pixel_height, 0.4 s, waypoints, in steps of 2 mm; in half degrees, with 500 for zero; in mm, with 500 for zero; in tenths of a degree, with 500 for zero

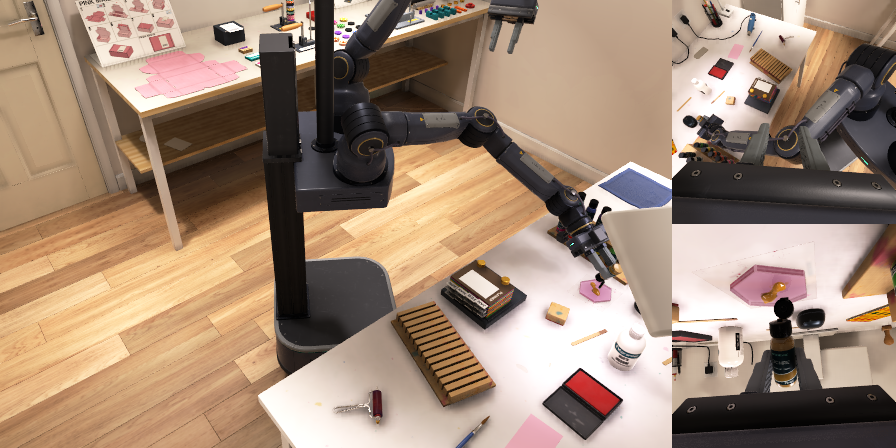R 725 991 994, 44 46 -77, 87 0 50, 27. L 422 517 1325, -27 78 -56, -85 8 53, 36. Base. Camera 1826, 0 64 77, 100 0 0

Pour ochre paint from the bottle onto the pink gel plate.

R610271417500500501498 L501046654 B500500500
